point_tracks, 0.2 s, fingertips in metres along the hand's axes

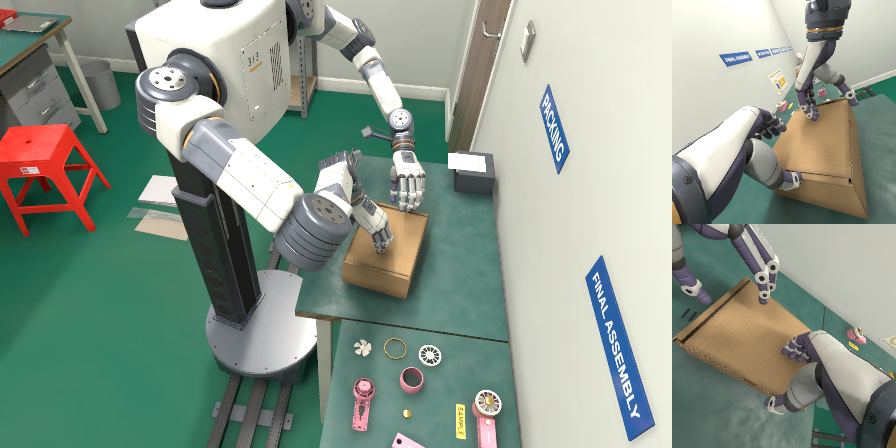R 75 30 1145, -16 63 76, 93 36 -10, 74, tips 15 2 125, 21 90 125, 4 90 126, -13 92 122, -28 93 108. L 168 -57 1203, -10 95 29, -19 -31 93, 70, tips 15 -4 124, 21 -88 125, 4 -90 125, -12 -90 122, -28 -90 109. Base. Camera 965, 1 -68 -73
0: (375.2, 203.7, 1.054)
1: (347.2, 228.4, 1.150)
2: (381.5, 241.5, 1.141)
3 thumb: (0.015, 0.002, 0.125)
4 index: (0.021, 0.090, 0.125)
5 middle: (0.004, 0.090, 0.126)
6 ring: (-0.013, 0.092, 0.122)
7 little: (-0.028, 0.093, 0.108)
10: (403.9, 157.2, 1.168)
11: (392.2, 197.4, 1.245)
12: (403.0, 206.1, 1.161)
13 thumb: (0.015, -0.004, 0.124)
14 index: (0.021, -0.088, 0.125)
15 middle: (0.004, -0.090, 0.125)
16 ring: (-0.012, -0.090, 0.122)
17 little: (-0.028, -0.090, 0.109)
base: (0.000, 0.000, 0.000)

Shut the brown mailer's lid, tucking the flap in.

0: (376.3, 200.0, 1.041)
1: (351.4, 226.5, 1.135)
2: (379.3, 237.2, 1.128)
3 thumb: (0.015, 0.012, 0.125)
4 index: (0.021, 0.079, 0.125)
5 middle: (0.004, 0.079, 0.125)
6 ring: (-0.013, 0.081, 0.122)
7 little: (-0.028, 0.081, 0.109)
10: (406.4, 145.4, 1.175)
11: (397.0, 187.5, 1.240)
12: (406.3, 193.1, 1.175)
13 thumb: (0.015, -0.017, 0.124)
14 index: (0.021, -0.077, 0.125)
15 middle: (0.004, -0.078, 0.125)
16 ring: (-0.012, -0.079, 0.122)
17 little: (-0.028, -0.080, 0.109)
